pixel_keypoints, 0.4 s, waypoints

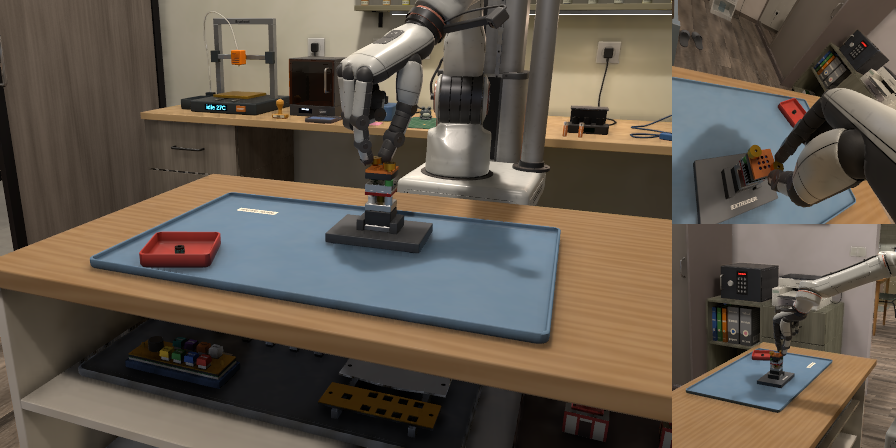R 58 -108 919, -9 96 25, -86 5 -50, 3, tips 21 48 176, 23 81 178, 9 64 89, -15 60 80, -31 59 73. Base. Camera 312, 1 -95 -30

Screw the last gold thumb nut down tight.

R548268498543391498533390502t505519494i503482493m500500500r500500500l501500501 B500500500
